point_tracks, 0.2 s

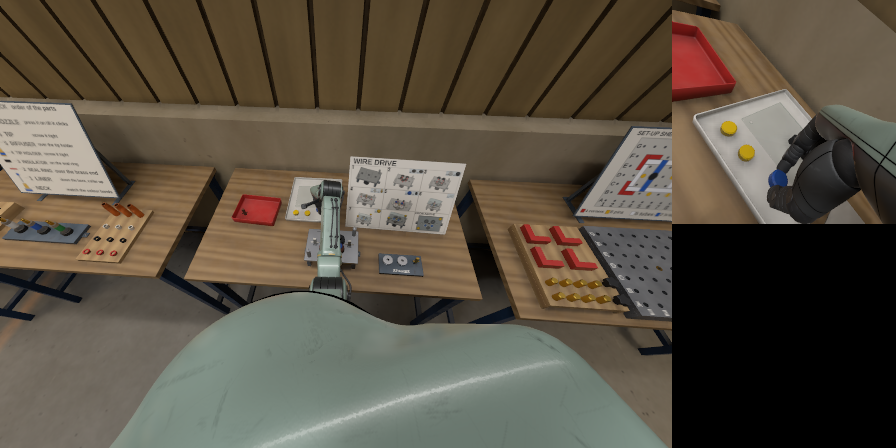R -76 -71 1010, 0 57 82, -31 -78 54, 7, tips 20 38 148, 22 75 150, 8 53 76, -14 52 67. Base. Head -26 56. Camera 887, 0 -56 -83
0: (316.5, 188.8, 0.911)
1: (319.0, 209.6, 1.002)
2: (317.4, 205.1, 1.017)
3: (0.020, 0.038, 0.148)
4: (0.022, 0.075, 0.150)
5: (0.008, 0.053, 0.076)
6: (-0.014, 0.052, 0.067)
base: (0.000, 0.000, 0.000)
head: (-0.458, 0.979)

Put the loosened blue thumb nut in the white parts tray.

0: (316.1, 191.1, 0.952)
1: (318.2, 210.0, 1.046)
2: (317.8, 206.7, 1.057)
3: (0.022, 0.054, 0.143)
4: (0.023, 0.059, 0.144)
5: (0.008, 0.054, 0.076)
head: (-0.455, 0.979)
